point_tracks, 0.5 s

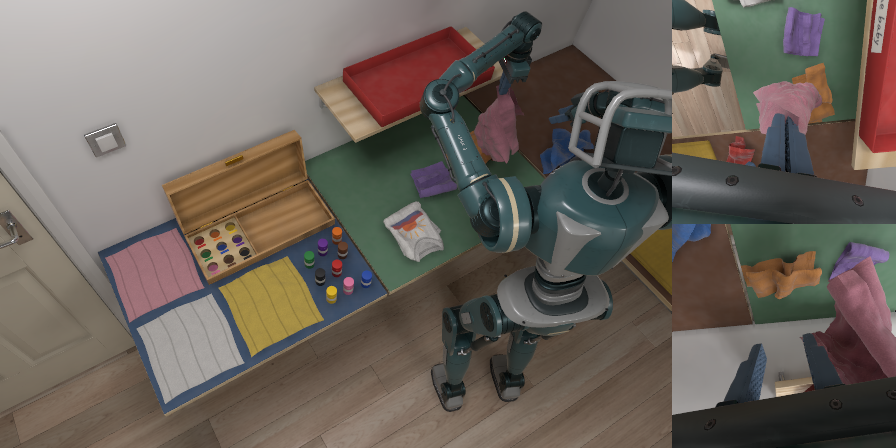R 678 -330 1686, -43 3 90, -73 57 -37, 41. L 475 -384 1574, -2 54 84, -18 -83 53, 2. Base. Camera 1570, 2 -54 -84
0: (591.1, 106.0, 1.578)
1: (563.4, 109.8, 1.697)
2: (551.8, 119.8, 1.675)
10: (514.6, 54.4, 1.474)
11: (500.8, 85.4, 1.580)
12: (503.4, 90.8, 1.569)
base: (0.000, 0.000, 0.000)

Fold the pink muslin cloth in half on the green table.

0: (593.0, 115.7, 1.595)
1: (561.9, 116.2, 1.709)
2: (551.7, 126.8, 1.685)
10: (514.5, 54.4, 1.473)
11: (500.9, 85.6, 1.580)
12: (503.3, 90.5, 1.569)
